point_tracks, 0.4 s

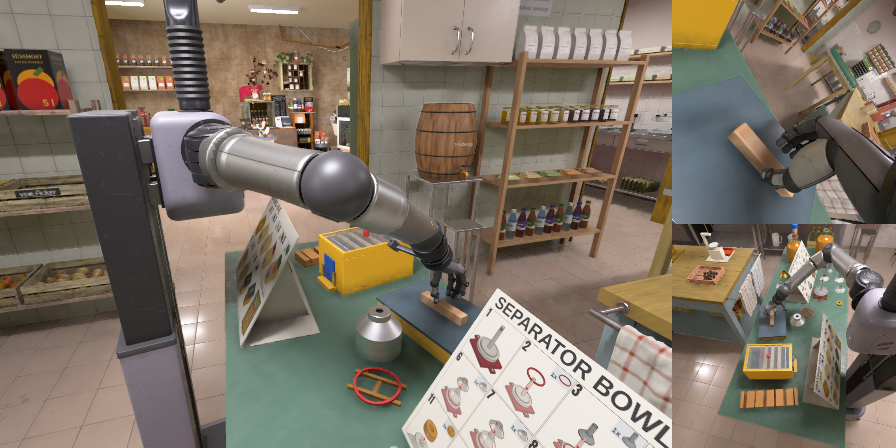R 244 163 800, 1 94 34, 83 -19 52, 33, tips 13 17 105, 18 62 106, 4 62 105, -10 63 102. Base. Camera 517, -1 -94 -34
0: (447.8, 245.9, 0.760)
1: (434.6, 298.1, 0.786)
2: (450.2, 291.1, 0.814)
3: (0.013, 0.017, 0.105)
4: (0.018, 0.062, 0.106)
5: (0.004, 0.062, 0.105)
6: (-0.010, 0.063, 0.102)
base: (0.000, 0.000, 0.000)

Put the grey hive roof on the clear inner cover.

0: (448.0, 249.0, 0.763)
1: (435.4, 300.6, 0.790)
2: (450.3, 293.9, 0.816)
3: (0.013, 0.019, 0.105)
4: (0.018, 0.060, 0.106)
5: (0.004, 0.060, 0.105)
6: (-0.010, 0.060, 0.102)
